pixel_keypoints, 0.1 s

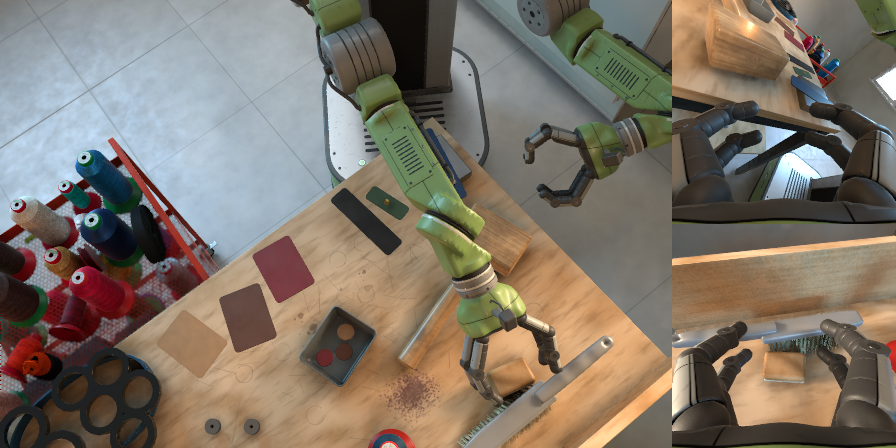R 269 224 929, 44 88 17, -88 46 -8, 81, tips 18 -49 146, 18 49 147, -18 49 147, -18 -49 147. L 335 -82 1091, -88 37 31, -44 -88 -21, 50, tips 18 33 132, 18 -33 132, -18 -32 132, -18 33 132. Camera 1051, -11 -37 -92

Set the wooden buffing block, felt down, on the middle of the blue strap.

R649622502712701503651753502t500500500i500500499m500500499r500500500 L762386500t500500500i500500501m500500500r500500500
